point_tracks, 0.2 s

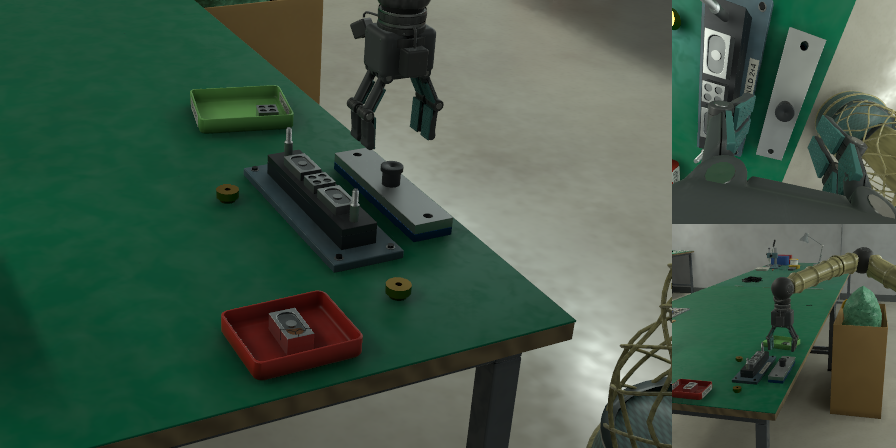R 78 -129 1528, -5 88 47, 90 -17 41, 80. Base. Camera 716, 4 -88 -47
0: (398.8, 44.8, 1.471)
1: (359.8, 133.9, 1.508)
2: (424.1, 123.8, 1.548)
base: (0.000, 0.000, 0.000)

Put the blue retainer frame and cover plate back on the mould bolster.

0: (398.8, 53.8, 1.477)
1: (360.7, 142.7, 1.514)
2: (424.7, 131.9, 1.554)
